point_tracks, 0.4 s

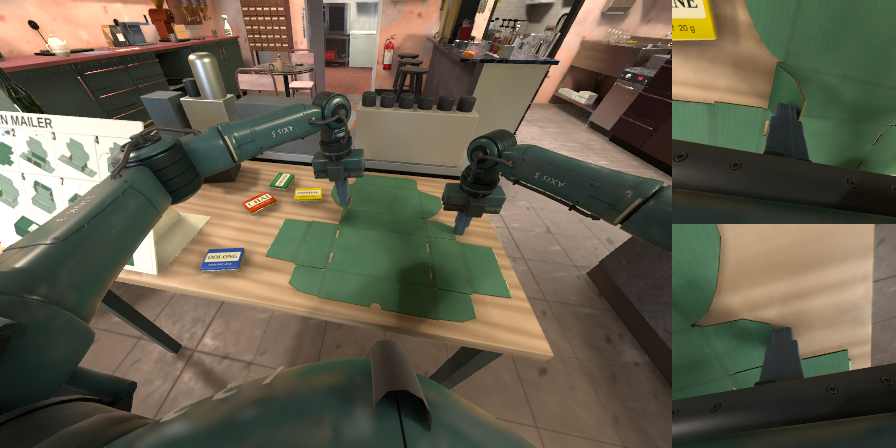R 308 13 561, 9 73 67, 97 9 -22, 0. L 21 -62 566, 15 75 65, 97 2 -24, 0. Base. Head 11 43. Camera 405, 0 -73 -68
0: (474.2, 188.1, 0.480)
1: (453.9, 228.0, 0.563)
2: (462.6, 228.7, 0.558)
10: (336.5, 153.1, 0.488)
11: (347.1, 198.2, 0.563)
12: (339.4, 198.3, 0.568)
base: (0.000, 0.000, 0.000)
head: (0.200, 0.750)

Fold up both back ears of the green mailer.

0: (472.6, 189.3, 0.481)
1: (452.1, 228.9, 0.564)
2: (460.8, 229.7, 0.560)
10: (344.7, 171.0, 0.512)
11: (354.8, 212.0, 0.587)
12: (347.1, 211.9, 0.592)
